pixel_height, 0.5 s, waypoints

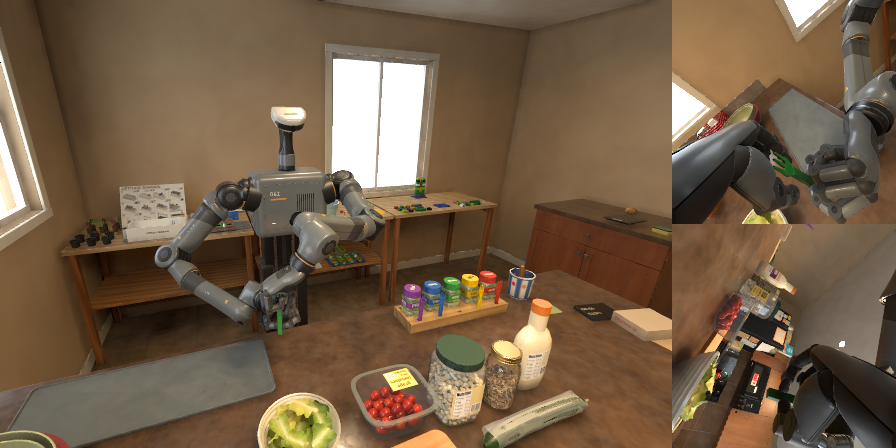R -139 525 719, 5 0 -100, 95 -31 5, 1, tips 17 32 107, 25 55 109, 6 45 65, -14 43 57. L -141 475 710, -1 100 0, 96 0 29, 15, tips 17 -24 124, 25 -67 125, 6 -44 75, -13 -40 66. Base. Camera 701, 0 32 95, 100 -1 0

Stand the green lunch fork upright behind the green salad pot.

R279327177500500500499t501505498i500495498m500500500r500500500 L277311226500500500486t500492500i498513499m500500500r500500500 B500500500
